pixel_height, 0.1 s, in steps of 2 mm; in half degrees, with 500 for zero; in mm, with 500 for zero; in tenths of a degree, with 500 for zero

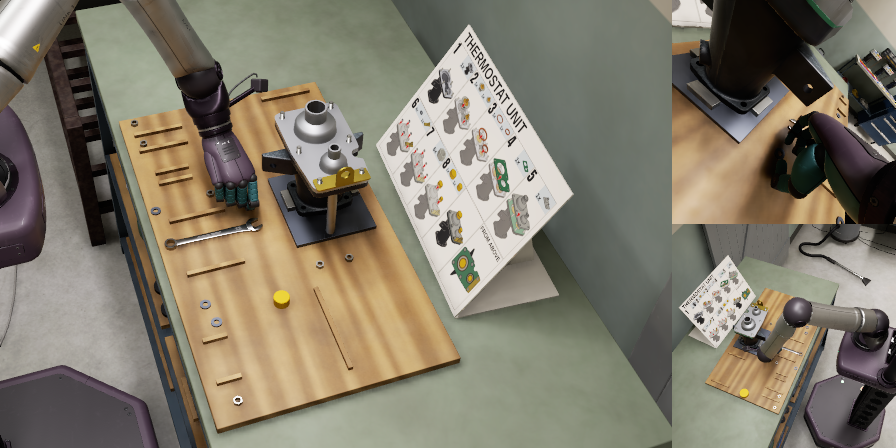R -108 1285 1180, 0 100 0, 51 0 -86, 14, tips 17 26 106, 17 67 107, 6 43 74, -10 41 66, -21 39 60. Base. Camera 2104, 4 75 66, 100 -5 0

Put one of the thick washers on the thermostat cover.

R241202404500500500499t500500500i499500500m500500500l500500500 B500500500
